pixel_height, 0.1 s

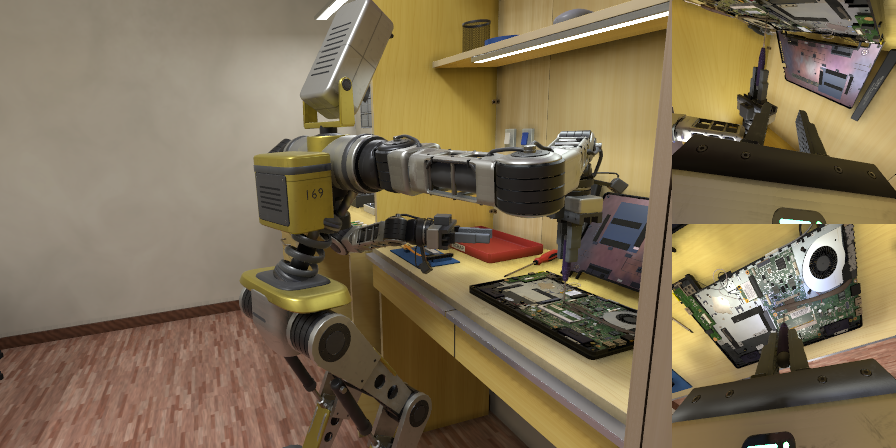R 443 271 827, 0 100 0, 16 0 -99, 13. L 323 259 952, 90 0 -43, 43 0 90, 36. Base. Camera 399, -1 22 98, 100 5 0

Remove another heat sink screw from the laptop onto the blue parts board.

R567253128500559500487 L485235140
